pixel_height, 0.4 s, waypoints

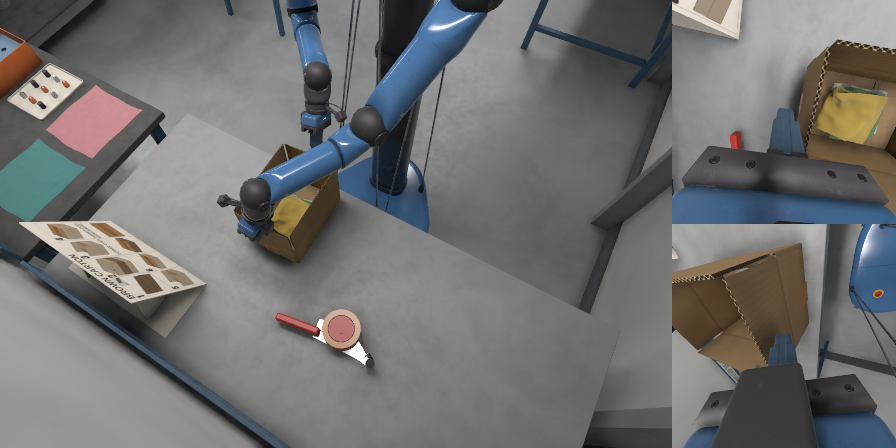R -112 1056 749, -9 86 -49, 43 48 76, 0. L -273 1055 471, -22 98 -3, 49 14 86, 0. Base. Camera 1239, -4 90 43, 100 5 0

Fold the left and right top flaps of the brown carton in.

R314153182 L256234184500500500501 B500500500
